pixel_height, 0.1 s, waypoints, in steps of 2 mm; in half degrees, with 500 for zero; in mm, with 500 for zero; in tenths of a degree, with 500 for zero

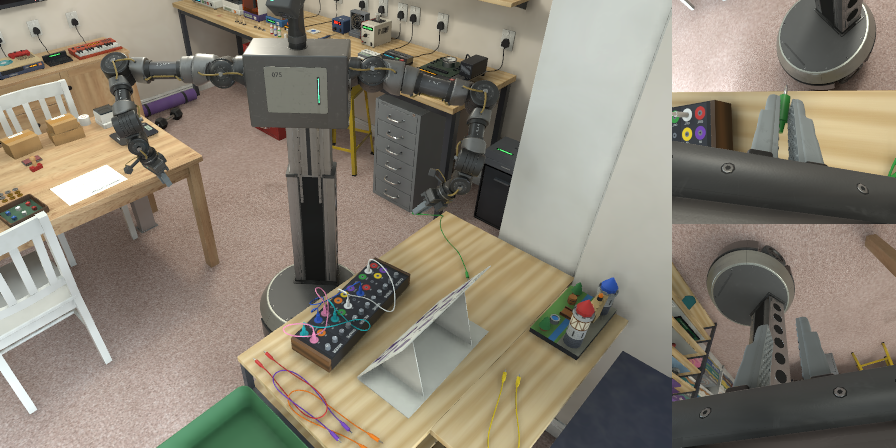R -663 1081 1650, 22 95 22, -73 1 68, 24. L 279 1135 1514, -62 75 21, 72 45 52, 10. Base. Camera 2115, -1 62 79, 100 2 0

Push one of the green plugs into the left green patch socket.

R165181517500500500500 L406212500471514498490 B500500501
